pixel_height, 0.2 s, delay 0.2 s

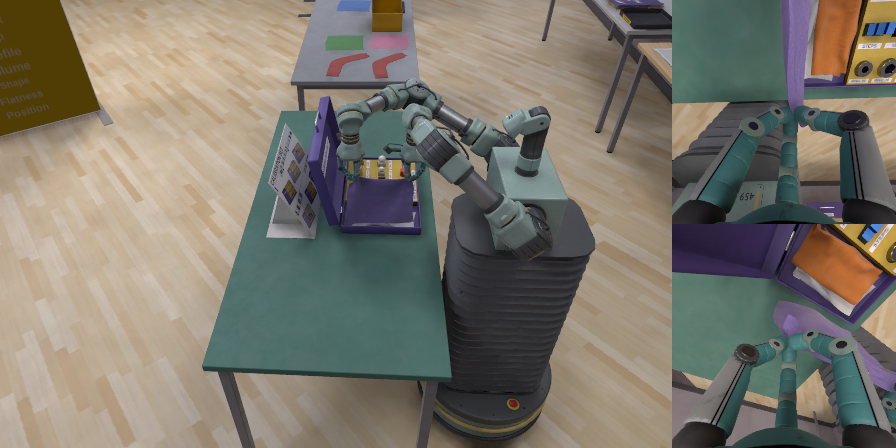R 16 1059 1463, 0 100 0, 99 0 -10, 0, tips 0 -1 146, 12 7 140, -1 8 147. L 225 1058 1441, 0 100 0, -41 0 91, 9, tips 0 21 142, 4 8 146, -5 6 146. Base. Camera 1354, -2 66 75, 100 4 0

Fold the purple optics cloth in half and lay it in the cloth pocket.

R350176295500500500530t500529478i482489489m532474466 L411178296500500500529t500484492i463511466m538512465 B500500500
